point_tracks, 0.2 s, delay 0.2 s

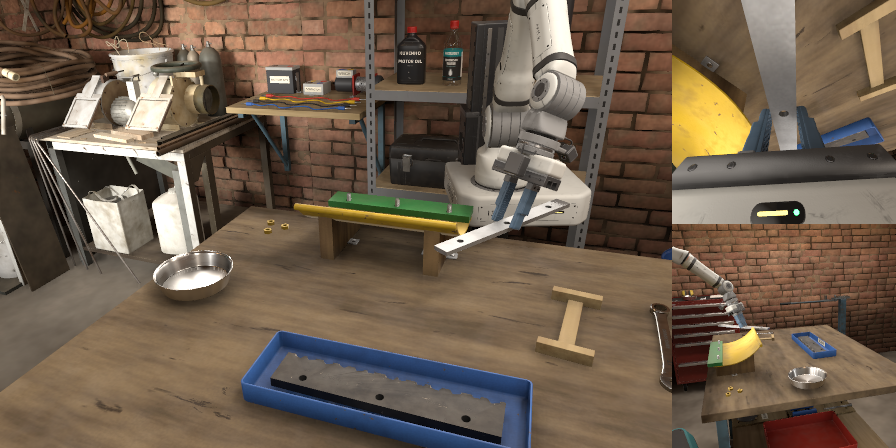R 307 -9 915, -31 93 20, 54 34 -77, 30. Base. Camera 529, -4 -90 -43
0: (532.5, 153.7, 0.892)
1: (495.5, 213.2, 0.935)
2: (517.6, 222.6, 0.896)
base: (0.000, 0.000, 0.000)

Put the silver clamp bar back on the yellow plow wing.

0: (513.5, 116.9, 0.886)
1: (476.9, 176.4, 0.937)
2: (486.4, 182.6, 0.907)
